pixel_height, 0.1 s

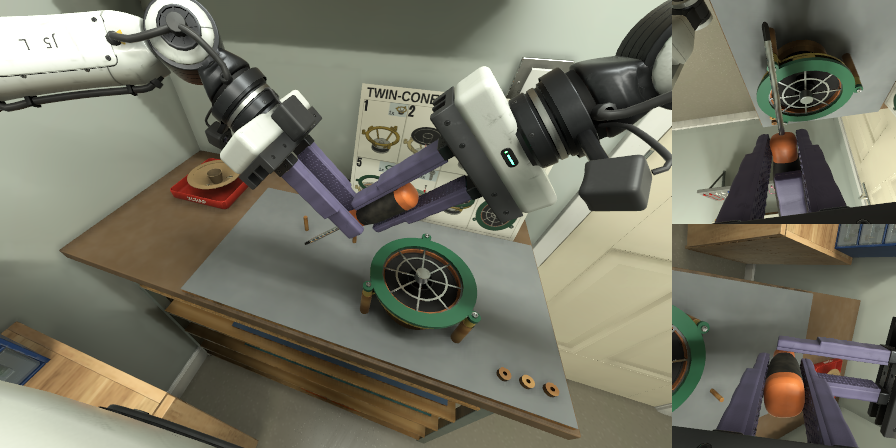R 47 217 242, -67 71 22, -67 -71 23, 31. L 25 238 249, 66 71 -23, 32 1 95, 27. Base. Head 15 45. Camera 476, 0 71 71, 100 0 0

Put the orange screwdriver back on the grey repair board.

R372209259500500500524 L354217239500500500485 B500500500
